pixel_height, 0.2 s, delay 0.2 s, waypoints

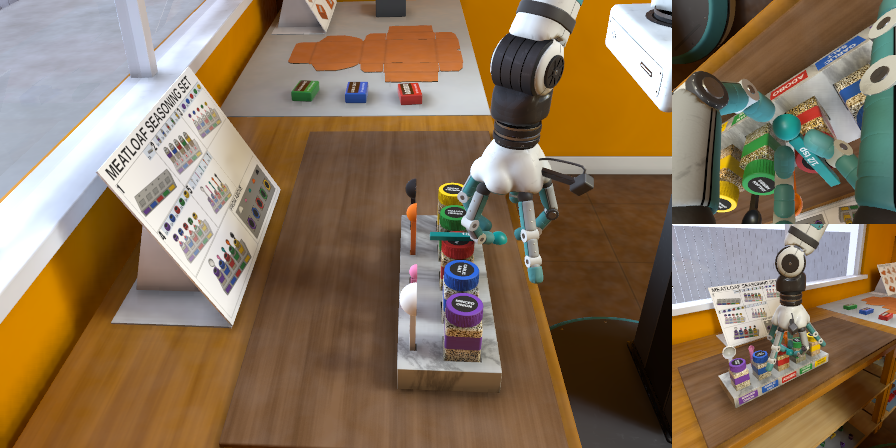R 214 529 799, -4 100 0, -100 -4 9, 34, tips 0 -25 136, 99 -32 141, 15 20 136, -14 20 135, -103 -33 138. Base. Camera 660, -2 53 85, 100 4 0

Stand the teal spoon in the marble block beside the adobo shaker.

R501234131500500500503t500500501i475508511m502502506r498501506l526508513 B500500500
